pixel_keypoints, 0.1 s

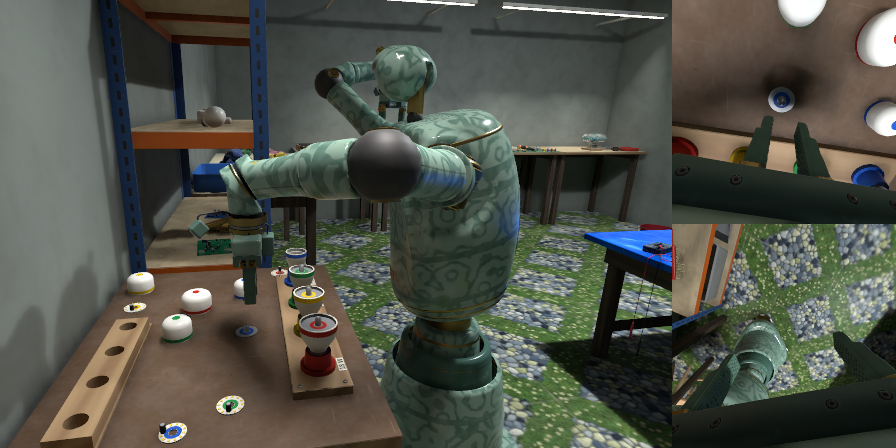R 201 -343 1516, -2 97 26, 65 -18 74, 110. L -157 128 774, -1 96 27, -14 -27 95, 26. Base. Camera 411, 2 -96 -27

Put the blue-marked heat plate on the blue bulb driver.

R556305500 L408527499410611499409628498 B500500500
